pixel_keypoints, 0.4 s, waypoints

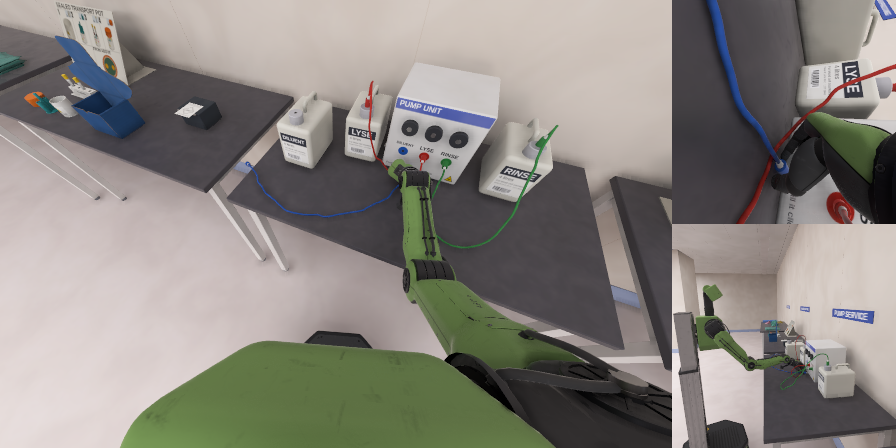R 259 -176 837, 58 -2 81, -63 -65 43, 13, tips 15 27 125, 15 67 125, 7 44 75, -10 40 66. Base. Head 4 58. Camera 627, 0 -53 -85

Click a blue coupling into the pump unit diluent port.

R556421502570431505566427499t500505499i500495500m500500500r500500500 B500500500
